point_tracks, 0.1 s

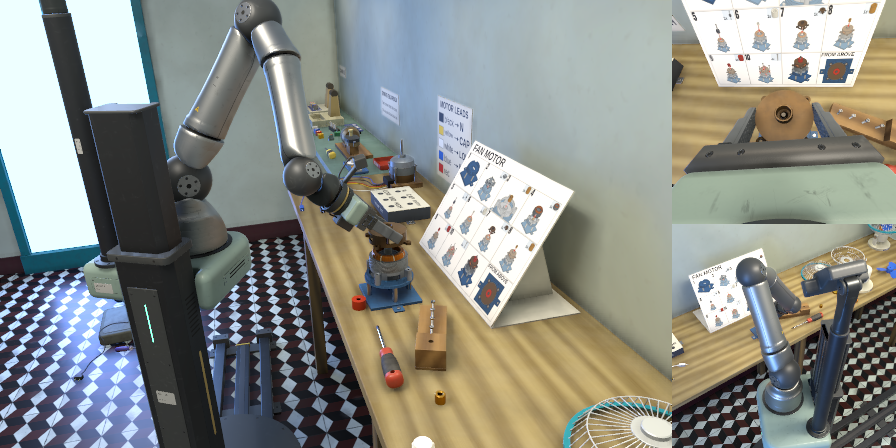R 109 12 1156, 77 47 43, 29 34 -89, 79. Base. Camera 610, -7 -92 -38
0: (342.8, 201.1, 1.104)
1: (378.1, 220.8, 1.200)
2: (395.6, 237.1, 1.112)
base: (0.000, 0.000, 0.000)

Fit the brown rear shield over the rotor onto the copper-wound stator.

0: (343.2, 208.1, 1.110)
1: (378.8, 227.5, 1.203)
2: (395.2, 243.3, 1.120)
